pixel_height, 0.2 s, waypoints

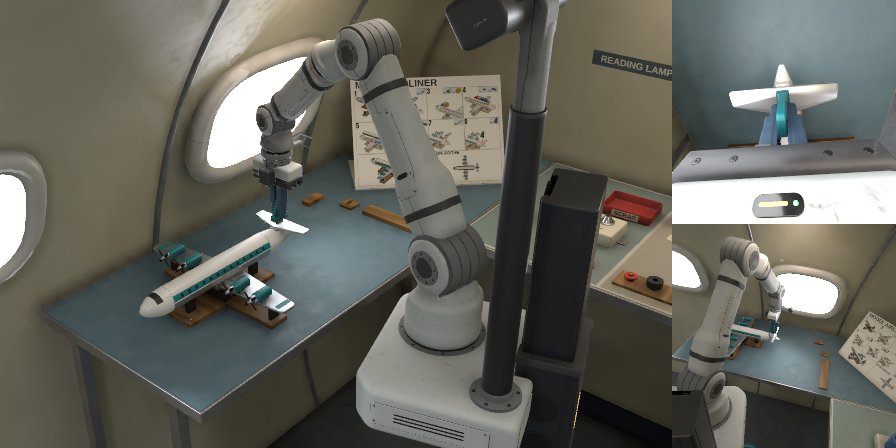R -132 937 1738, 0 100 0, 77 1 -64, 7. Base. Camera 1080, 0 49 87, 100 0 0

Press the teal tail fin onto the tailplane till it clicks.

R278212132499500499493 B500500500
